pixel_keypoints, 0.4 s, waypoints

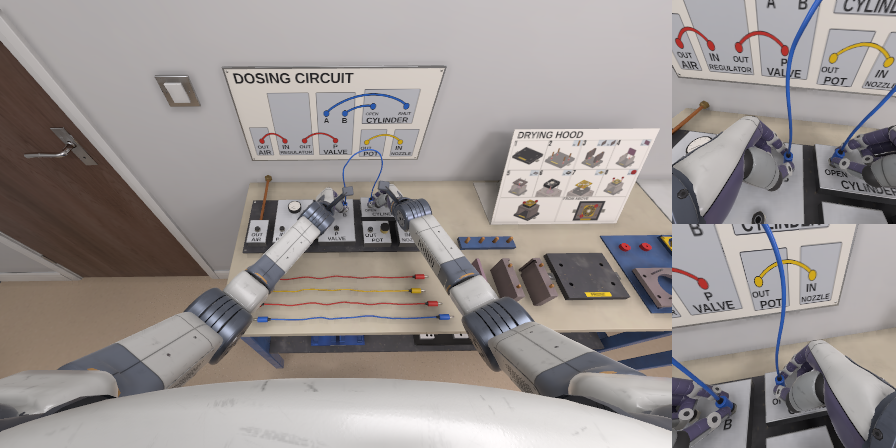R 116 -72 898, -58 20 79, 43 -75 51, 0, tips 15 38 124, 16 61 125, 6 45 63, -10 43 56, -22 42 51. L 26 -58 887, 56 21 80, 42 76 -49, 0, tips 15 -37 123, 16 -60 126, 7 -45 63, -11 -43 56, -22 -42 51. Base. Head 0 55. Camera 755, 0 -58 -82

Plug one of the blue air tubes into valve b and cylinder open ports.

R562450504533470503536463503t504532483i507465481m500500500r500500500l500500500 L486461514509483509506473515t504469484i507537480r500500500l500500500 B500500500
